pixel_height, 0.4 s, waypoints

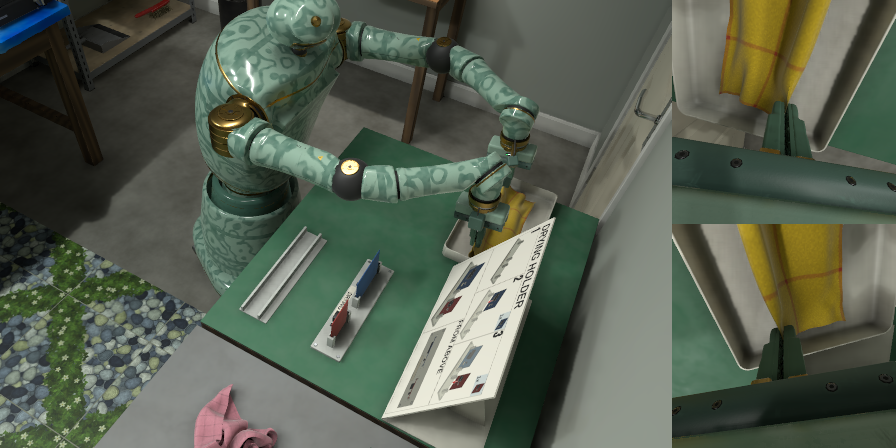R 394 988 837, 11 99 -6, 87 -13 -48, 2. L 507 987 1043, 12 99 -6, -88 14 46, 2. Base. Camera 1042, 5 75 66, 100 -6 0

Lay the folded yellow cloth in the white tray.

R527225162473500451498 L553163163473500451498 B500500500
